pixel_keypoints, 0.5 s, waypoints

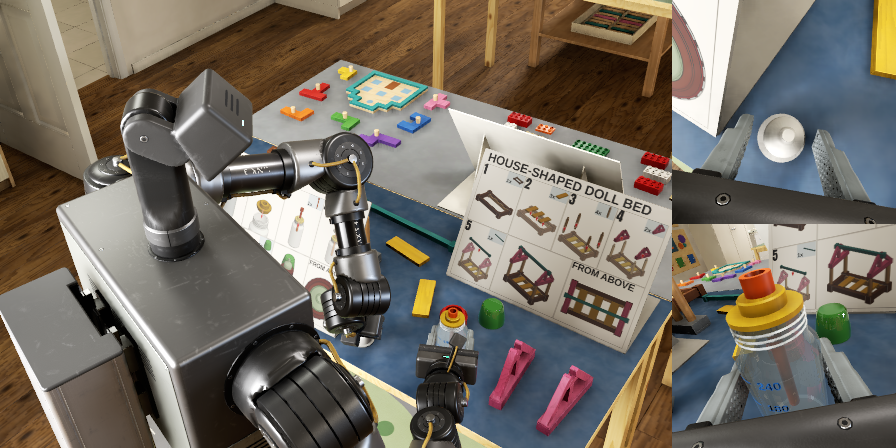R 229 219 1529, 23 -45 86, 97 9 -21, 59. L 55 224 1614, 21 32 93, 96 13 -26, 56. Base. Camera 1197, -6 -79 -61

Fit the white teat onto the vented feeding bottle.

R608719500598661499630667501 L514641501537662503514656498 B500500500
